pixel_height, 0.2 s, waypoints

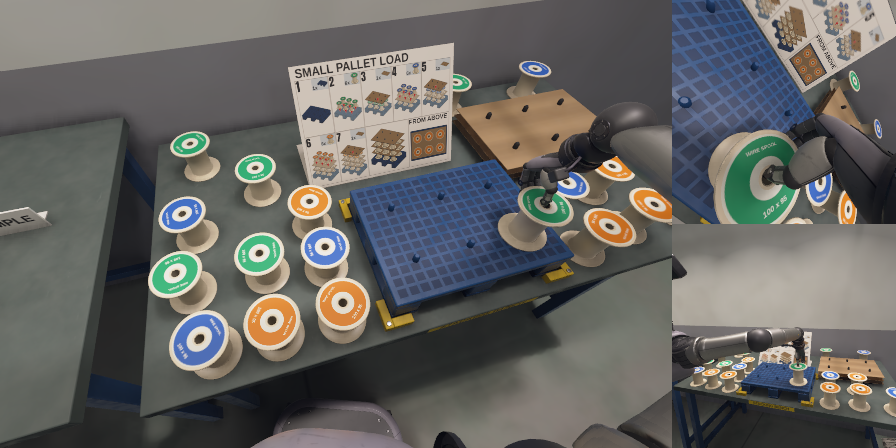R 395 477 394, 15 95 -28, -25 31 92, 20, tips 12 16 105, 17 51 105, 3 45 105, -10 47 102. Base. Camera 635, 0 82 57, 100 0 0

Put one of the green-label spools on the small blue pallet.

R531196158500500500502t500498500i500501500m500502500r500502500 B499500499
